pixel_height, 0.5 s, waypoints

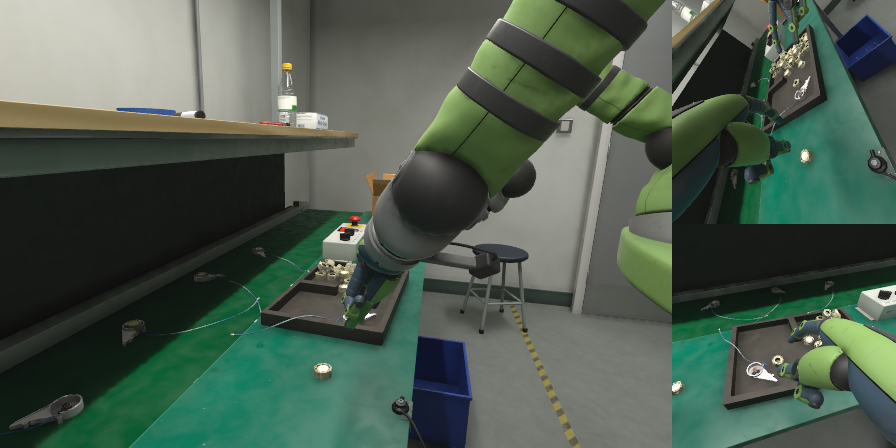R 154 244 690, -37 83 -41, -72 2 69, 0, tips 21 73 139, 25 133 135, 5 25 78. L 20 247 456, -36 93 8, 3 10 -99, 0, tips 22 -73 139, 24 -124 140, 5 -25 78. Camera 345, 0 22 98, 100 -2 0

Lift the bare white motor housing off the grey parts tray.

R382307051t500500500i500500500m500499501 L318371041t500500500i500500500m500500500
